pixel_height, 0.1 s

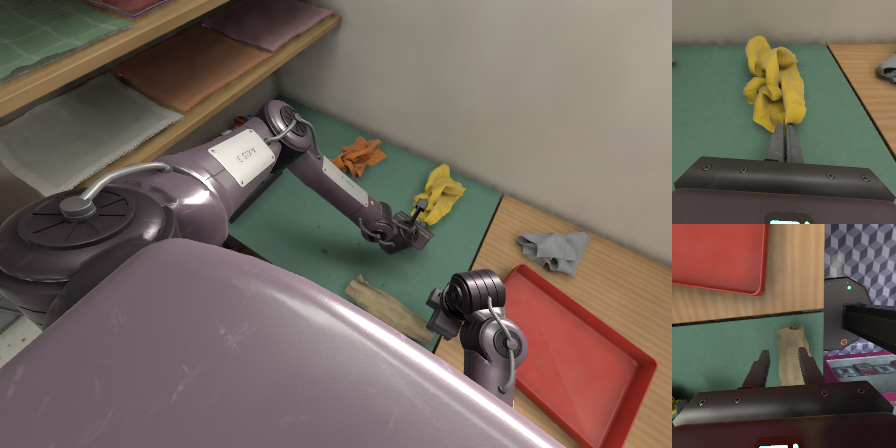R 230 647 128, 1 100 0, -57 0 -82, 40. L 254 706 411, 54 64 55, 71 1 -70, 2. Base. Head 35 59. Camera 748, 0 86 51, 100 0 0

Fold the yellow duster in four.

R436317101 L412228046498507502501 B500500500
